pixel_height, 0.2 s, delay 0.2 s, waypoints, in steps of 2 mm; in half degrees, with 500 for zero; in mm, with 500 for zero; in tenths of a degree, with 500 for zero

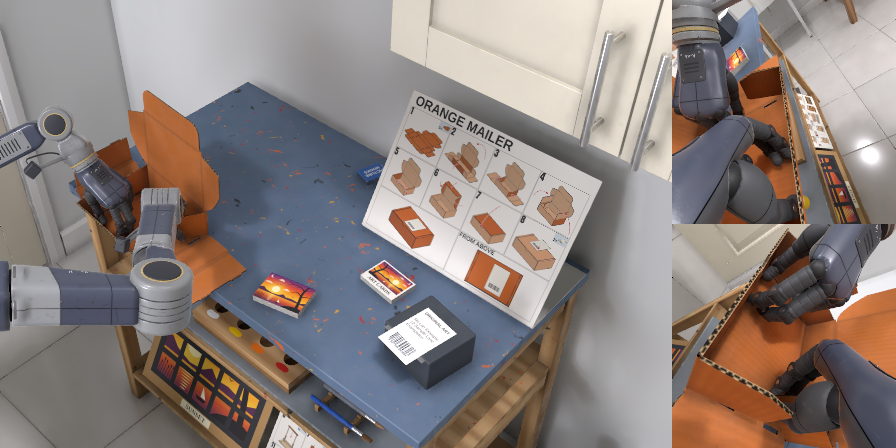R -321 1238 1321, 32 91 26, -59 -2 81, 0, tips 17 37 125, 23 52 126, 6 49 123, -10 43 56, -22 42 51. L -461 1239 1343, 0 100 1, -84 -1 54, 39, tips 11 -20 124, 23 -74 125, 6 -74 125, -10 -40 66, -21 -39 60. Base. Camera 2039, 0 68 74, 100 0 0

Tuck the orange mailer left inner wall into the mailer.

R179237394498500499501t500519494i499492497m500498500r499500501l501499501 L110227399499500501501t508502501i500501500m500500500r500500500l500500500 B500500500
